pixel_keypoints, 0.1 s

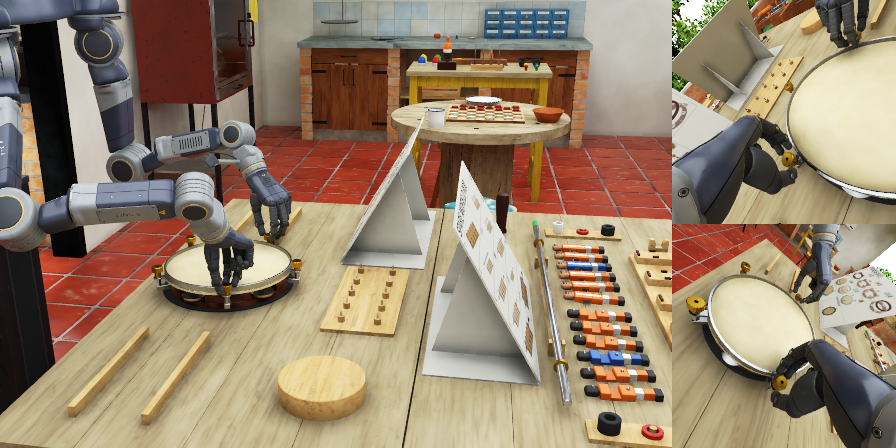R -215 115 1449, 1 95 32, 34 -30 89, 26, tips 15 26 124, 24 67 125, 6 68 125, -10 40 66, -22 39 59. L -155 19 1716, 0 95 32, -72 -22 65, 26, tips 15 -26 124, 24 -68 126, 6 -67 125, -10 -40 66, -21 -39 60. Base. Camera 654, -1 -94 -33

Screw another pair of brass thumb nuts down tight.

R386499499389594499390579501t500500500r500500499l500500500 L430437499424511494440514505t500500500i500500500m500501500r500501499l501500500 B500500500
